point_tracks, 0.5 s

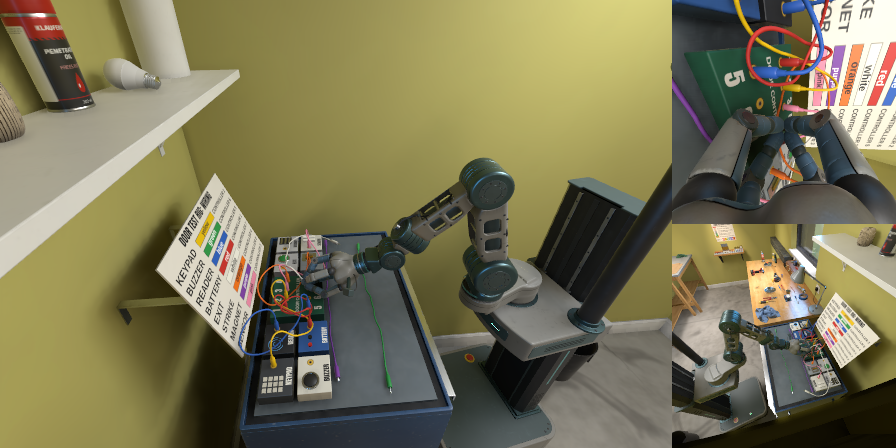R -82 169 906, -89 34 29, -28 -93 25, 6, tips 0 -13 155, 13 0 156, 0 12 156, -12 0 156. Base. Camera 1676, -1 -83 -55
0: (343.7, 267.9, 0.871)
1: (308.4, 284.3, 0.903)
2: (306.3, 275.8, 0.909)
3: (0.000, -0.013, 0.155)
4: (0.013, 0.000, 0.156)
5: (0.000, 0.012, 0.156)
6: (-0.012, 0.000, 0.156)
base: (0.000, 0.000, 0.000)

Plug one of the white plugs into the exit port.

0: (344.5, 268.9, 0.874)
1: (309.0, 284.3, 0.906)
2: (307.3, 277.7, 0.911)
3: (0.000, 0.012, 0.138)
4: (-0.024, 0.000, 0.126)
5: (0.000, -0.024, 0.126)
6: (0.024, 0.000, 0.126)
